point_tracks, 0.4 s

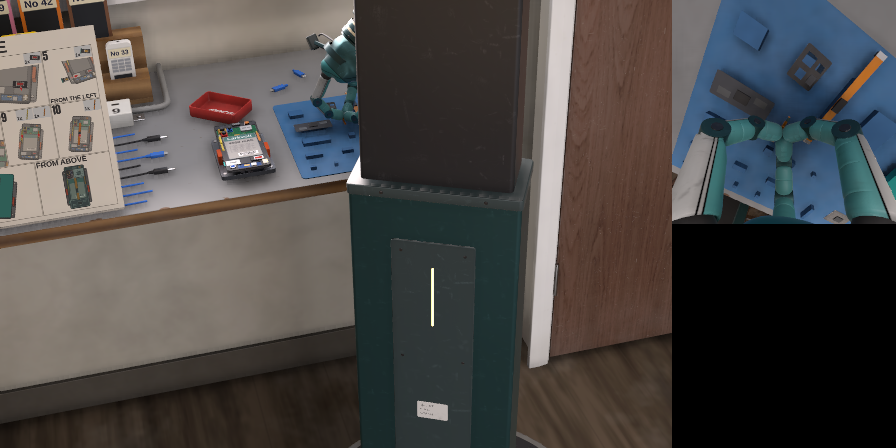R 16 -191 2036, -6 82 57, 96 -11 25, 2, tips 0 -11 137, 7 4 137, -7 4 136. Base. Camera 979, -5 -83 -55
0: (348.2, 58.1, 1.967)
1: (338.2, 118.3, 2.033)
2: (349.6, 117.3, 2.038)
3: (0.000, -0.011, 0.137)
4: (0.007, 0.004, 0.137)
5: (-0.007, 0.004, 0.136)
base: (0.000, 0.000, 0.000)

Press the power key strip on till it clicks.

0: (318.9, 59.3, 1.946)
1: (312.8, 120.3, 2.013)
2: (323.5, 119.0, 2.017)
3: (0.000, -0.008, 0.135)
4: (0.003, 0.002, 0.134)
5: (-0.003, 0.002, 0.134)
